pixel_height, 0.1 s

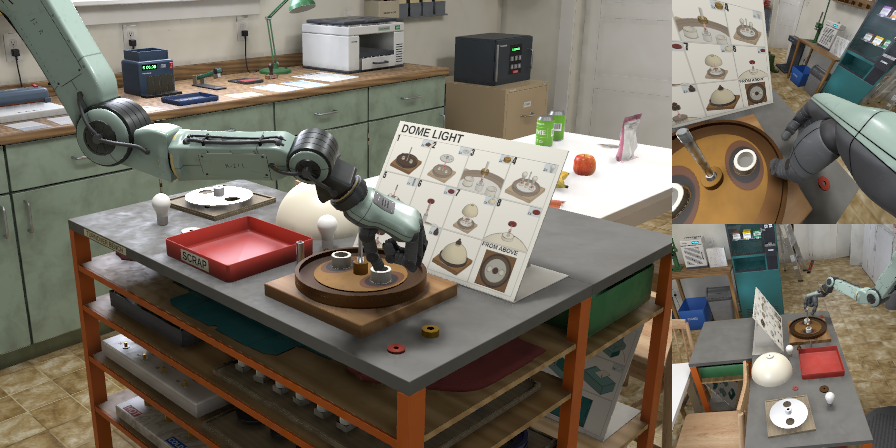R 99 503 1298, 6 94 33, 99 -1 -15, 23, tips 20 27 148, 20 86 150, 8 52 89, -14 49 79. Base. Camera 606, 0 31 95, 100 1 0

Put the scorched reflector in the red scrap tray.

R386255108501482500499t500500500i500500500m500500500r500500500 B500500500
